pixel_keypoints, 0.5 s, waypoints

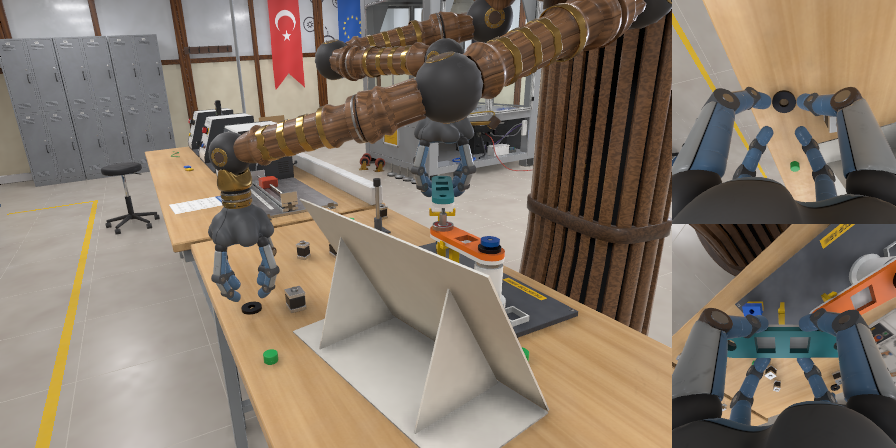R 250 -89 1076, 6 94 33, -83 23 -51, 69, tips 0 -44 178, 43 -1 178, -1 45 178, -45 0 178. L -185 131 970, 6 94 33, 56 -30 77, 57, tips 0 39 179, 39 0 179, 0 -38 179, -39 0 179. Base. Camera 491, -6 -94 -33

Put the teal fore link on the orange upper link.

R605373504616444500593453508t500507498i491505497m505491497r509494497 L405511500426579503398603498t500500500i500500500m500500500r500500500 B500500500
